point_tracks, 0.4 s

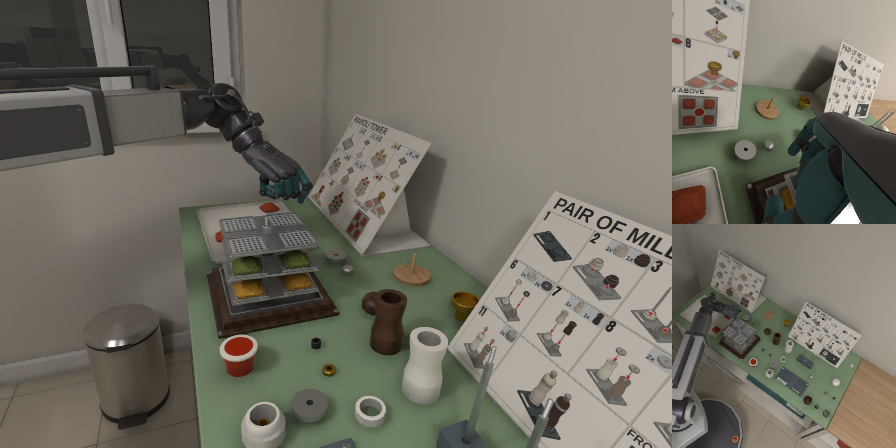R -104 -49 871, 7 85 53, 90 17 -40, 29, tips 15 14 108, 15 81 109, 6 36 87, -8 32 78, -19 32 70. Base. Camera 452, 4 -92 -40
0: (278.1, 146.7, 0.808)
1: (276.6, 198.2, 0.881)
2: (296.3, 201.7, 0.861)
3: (0.015, 0.014, 0.108)
4: (0.015, 0.081, 0.109)
5: (0.006, 0.036, 0.087)
6: (-0.008, 0.032, 0.078)
7: (-0.019, 0.032, 0.070)
base: (0.000, 0.000, 0.000)

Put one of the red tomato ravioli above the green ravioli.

0: (292.2, 168.1, 0.911)
1: (281.3, 216.3, 0.961)
2: (299.2, 217.5, 0.963)
3: (0.016, 0.020, 0.106)
4: (0.017, 0.076, 0.106)
5: (0.006, 0.035, 0.084)
6: (-0.008, 0.031, 0.076)
7: (-0.017, 0.032, 0.069)
